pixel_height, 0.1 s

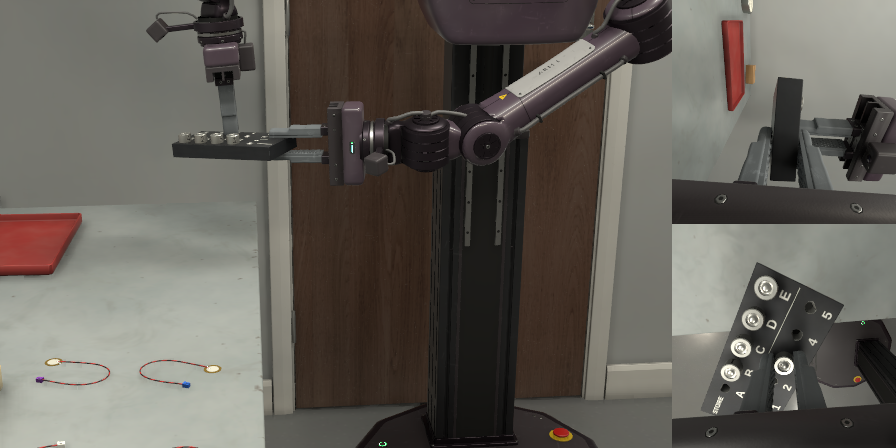R -154 352 1470, 8 100 -2, -8 2 100, 17. L -83 372 1436, -100 3 9, -3 -100 0, 21. Camera 533, 0 32 95, 100 1 0

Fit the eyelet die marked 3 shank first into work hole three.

R230125179500500500483 L278142163500500503479
